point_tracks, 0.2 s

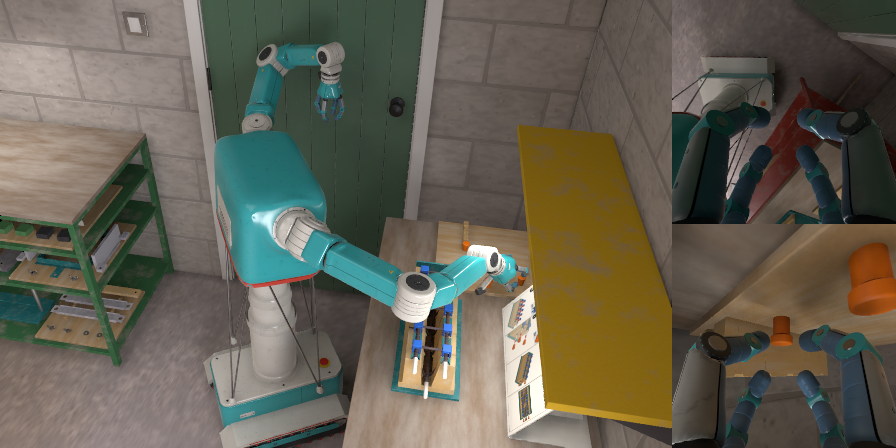R 525 151 1787, 62 28 73, 3 -94 33, 36, tips 0 -24 123, 25 0 123, 0 25 123, -25 0 123. L -21 -368 2056, -2 78 62, 42 -56 71, 34, tips 0 23 123, 24 0 123, 0 -24 123, -24 0 124. Base. Camera 1287, 1 -78 -62
0: (496.1, 265.2, 1.699)
1: (514.1, 283.8, 1.778)
2: (512.9, 265.3, 1.796)
3: (0.000, -0.024, 0.123)
4: (0.025, 0.000, 0.123)
5: (0.000, 0.025, 0.123)
6: (-0.025, 0.000, 0.123)
10: (329.3, 81.2, 1.981)
11: (332.2, 110.7, 2.075)
12: (325.4, 117.5, 2.037)
13: (0.000, 0.023, 0.123)
14: (0.024, 0.000, 0.123)
15: (0.000, -0.024, 0.123)
16: (-0.024, 0.000, 0.124)
base: (0.000, 0.000, 0.000)

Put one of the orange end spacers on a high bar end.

0: (500.3, 266.0, 1.711)
1: (518.1, 284.4, 1.790)
2: (516.8, 266.1, 1.808)
3: (0.000, -0.025, 0.123)
10: (329.3, 81.2, 1.981)
11: (332.2, 110.7, 2.075)
12: (325.5, 117.5, 2.037)
16: (-0.024, 0.000, 0.123)
